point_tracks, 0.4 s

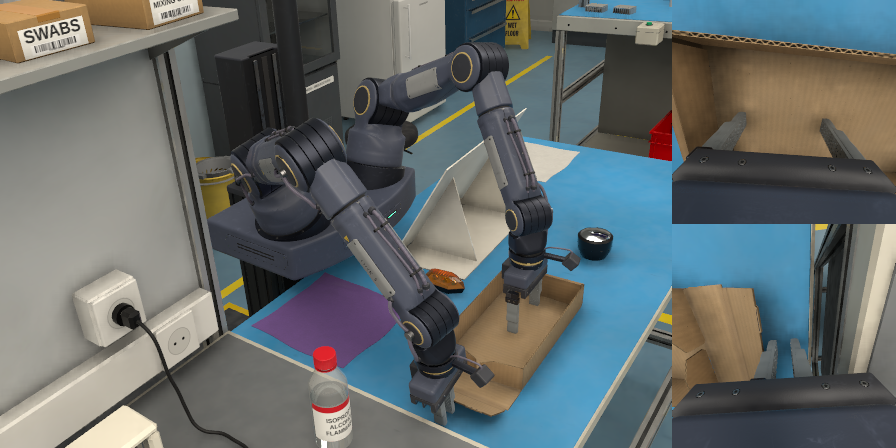R 185 321 1206, 19 79 58, -56 57 -59, 17. L 384 181 1441, 8 88 47, -59 42 -69, 99. Base. Camera 880, -8 -88 -47
0: (436.0, 363.6, 1.135)
1: (448.5, 402.9, 1.217)
2: (438.1, 418.9, 1.195)
10: (525.5, 261.5, 1.385)
11: (510.8, 327.0, 1.400)
12: (534.5, 297.3, 1.482)
base: (0.000, 0.000, 0.000)

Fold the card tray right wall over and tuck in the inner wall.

0: (439.0, 356.4, 1.137)
1: (452.2, 394.0, 1.221)
2: (441.2, 411.4, 1.198)
10: (524.5, 266.7, 1.392)
11: (509.4, 331.7, 1.407)
12: (533.1, 302.0, 1.490)
